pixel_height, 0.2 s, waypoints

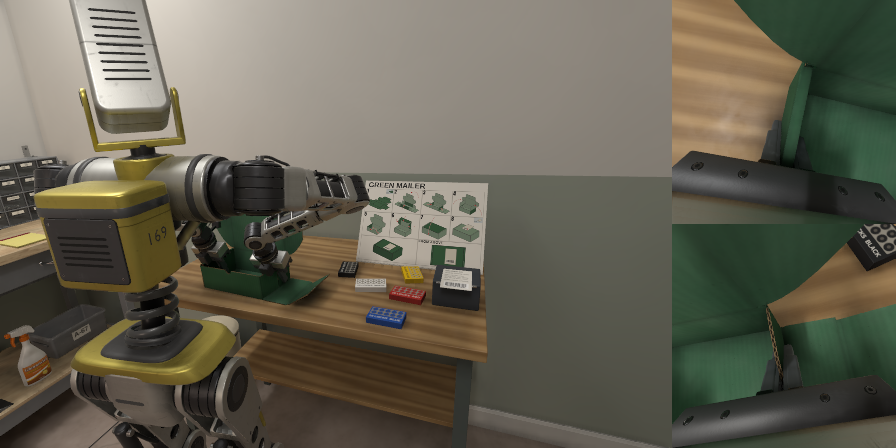R -193 495 1030, 20 85 49, 92 0 -39, 2. L -406 496 1111, 17 91 37, 91 0 -43, 9. Base. Camera 519, -1 30 95, 100 5 0

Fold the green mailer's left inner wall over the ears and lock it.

R282277023500500500498 L223275004499500500497 B500500500
